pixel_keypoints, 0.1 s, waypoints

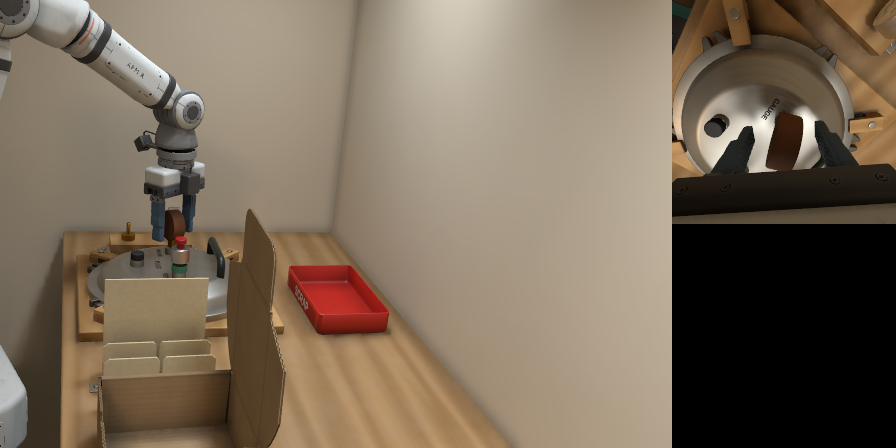R -298 10 1471, -11 95 30, 51 -21 84, 68. Camera 615, 11 -94 -31

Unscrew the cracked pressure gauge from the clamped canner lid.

R340413500315511507359503493
